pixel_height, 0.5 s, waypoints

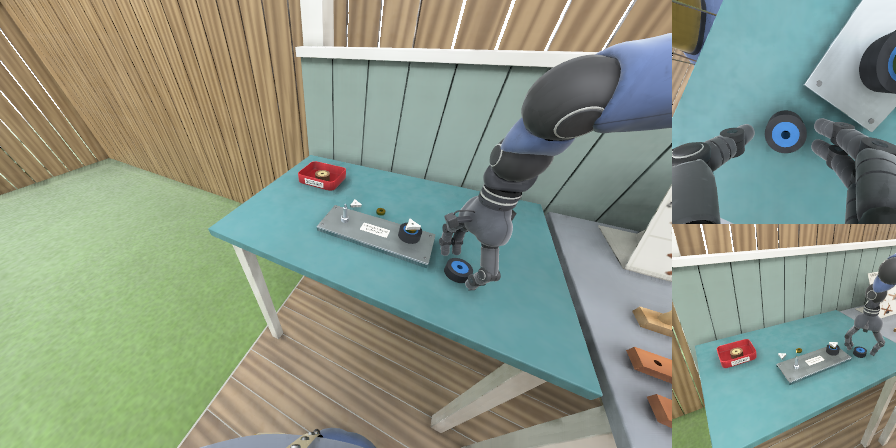R 293 416 337, 1 100 -1, -6 1 100, 77, tips 0 -51 177, 15 49 178, -15 49 178. Camera 455, 0 65 76, 100 0 0

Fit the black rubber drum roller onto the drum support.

R459266028500500500500t500500500i500500500m500500500
